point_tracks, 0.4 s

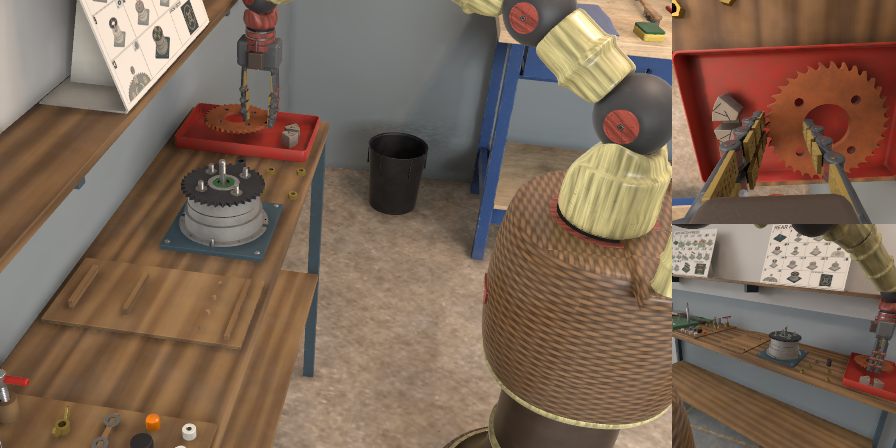R -176 -249 1735, -7 84 54, -99 -13 8, 45. Base. Camera 800, 6 -84 -54
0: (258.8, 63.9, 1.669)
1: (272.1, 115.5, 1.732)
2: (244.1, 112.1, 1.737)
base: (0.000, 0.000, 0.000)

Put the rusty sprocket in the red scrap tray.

0: (258.7, 75.7, 1.685)
1: (268.4, 126.3, 1.749)
2: (245.0, 122.9, 1.752)
